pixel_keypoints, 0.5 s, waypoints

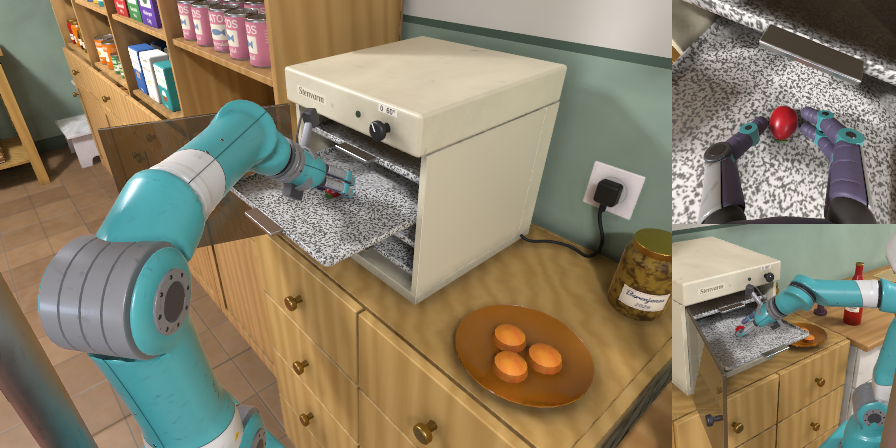R -5 -61 752, 49 19 85, 85 11 -51, 33, tips 0 -24 122, 10 24 123, -10 24 123. Camera 1400, -3 -83 -55

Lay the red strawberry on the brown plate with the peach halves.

R454410500485441496507444505t500502500i500491500m500495500
